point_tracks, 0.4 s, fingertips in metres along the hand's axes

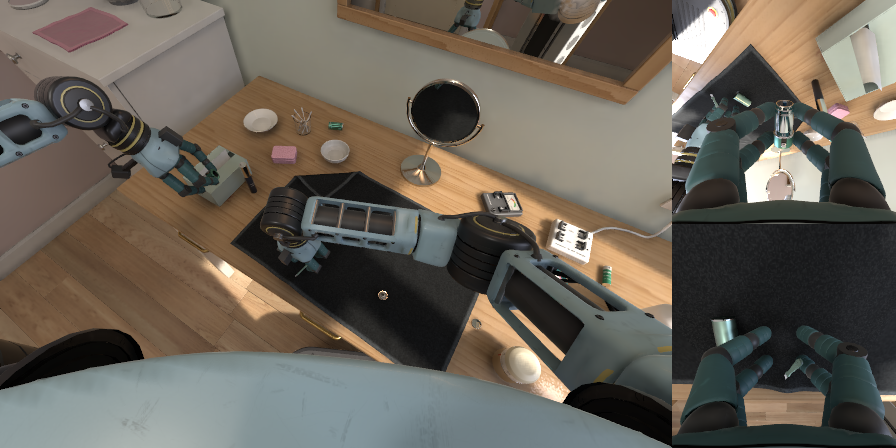R -70 75 640, 5 41 91, 86 44 -25, 25, tips 19 -21 131, 19 21 131, -19 21 131, -19 -21 131. L -271 -94 563, 40 33 86, -34 -82 47, 14, tips 19 15 130, 19 -15 130, -19 -17 130, -19 16 130. Base. Head 6 60. Camera 618, 0 -49 -87
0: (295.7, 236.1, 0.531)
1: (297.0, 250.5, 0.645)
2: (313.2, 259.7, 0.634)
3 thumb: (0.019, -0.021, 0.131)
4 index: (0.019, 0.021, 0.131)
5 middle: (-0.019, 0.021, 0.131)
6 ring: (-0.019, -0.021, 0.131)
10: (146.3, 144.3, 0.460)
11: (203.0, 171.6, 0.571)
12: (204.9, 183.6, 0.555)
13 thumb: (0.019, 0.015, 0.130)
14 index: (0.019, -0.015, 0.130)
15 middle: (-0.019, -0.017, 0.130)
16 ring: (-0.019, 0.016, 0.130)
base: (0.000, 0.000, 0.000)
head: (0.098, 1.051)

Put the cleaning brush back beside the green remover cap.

0: (292.3, 223.2, 0.487)
1: (294.5, 241.1, 0.602)
2: (311.7, 250.7, 0.590)
5 middle: (-0.019, 0.022, 0.132)
6 ring: (-0.019, -0.021, 0.132)
10: (146.2, 144.2, 0.460)
11: (203.4, 173.9, 0.568)
12: (204.5, 181.1, 0.558)
13 thumb: (0.019, 0.000, 0.124)
14 index: (0.019, 0.012, 0.116)
15 middle: (-0.019, 0.012, 0.115)
16 ring: (-0.019, -0.016, 0.110)
